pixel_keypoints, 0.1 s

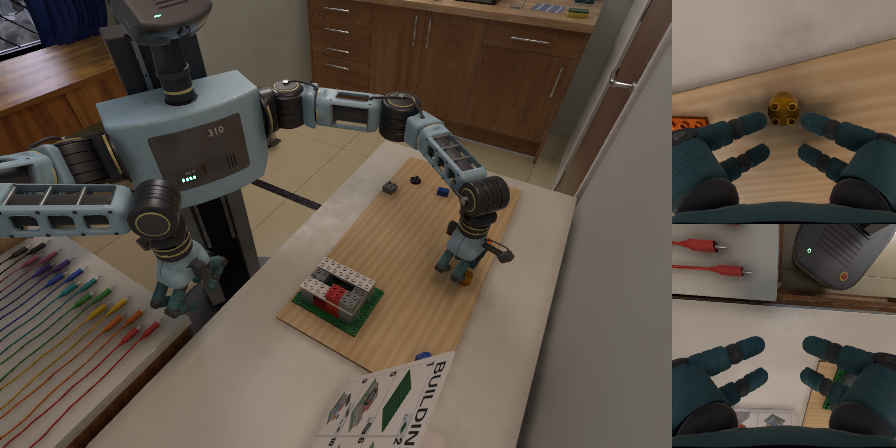R -259 137 693, 2 72 69, 46 -62 64, 32, tips 19 -24 109, 19 24 109, -19 24 109, -19 -24 109. L 278 107 840, 2 72 70, -71 50 -49, 28, tips 19 22 109, 19 -22 109, -19 -22 109, -19 22 109. Base. Camera 1451, -2 -72 -69

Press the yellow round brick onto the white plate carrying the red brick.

R342544500351626497372591503t500500500i500500500m500500500r500500500 L632519509614581511624566506t500495500i500505500m500505500r500495500 B500500500
